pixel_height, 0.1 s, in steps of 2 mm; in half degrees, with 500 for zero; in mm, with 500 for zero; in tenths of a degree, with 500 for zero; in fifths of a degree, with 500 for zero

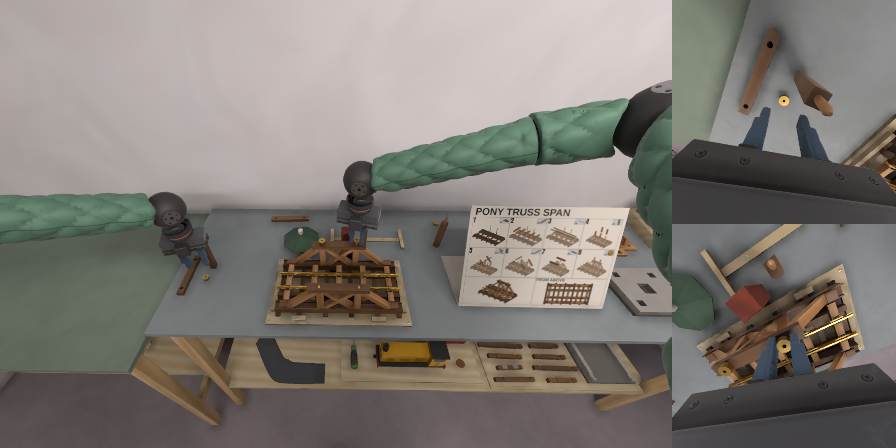R 62 566 532, 0 100 1, 96 0 -27, 18. L -415 632 496, 1 100 0, 97 -1 25, 38. Base. Head 1 43. Camera 1598, 0 69 73, 100 0 0

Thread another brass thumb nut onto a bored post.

R356239515500500500482 B500500500 E499500
